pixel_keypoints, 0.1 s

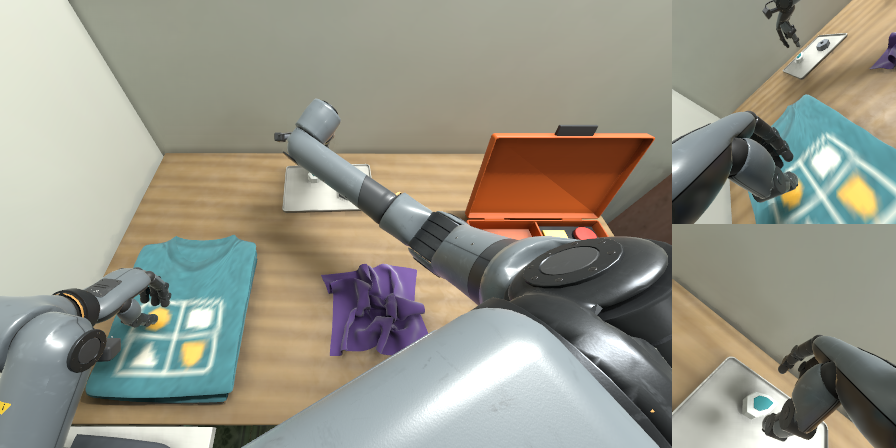R -57 -188 832, -1 56 83, -4 -83 56, 38, tips 17 9 124, 27 83 125, 6 44 75, -13 40 66. L -328 154 540, 0 60 80, -13 79 -60, 14, tips 17 -31 124, 25 -62 125, 6 -62 125, -14 -63 121. Base. Camera 656, 0 -58 -81

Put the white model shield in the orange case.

R476346504479409507479391501t500502500i500498500m500500499r500500500 L281580500316637503323614497t500500500i500500500m500501500r500500500 B500500500
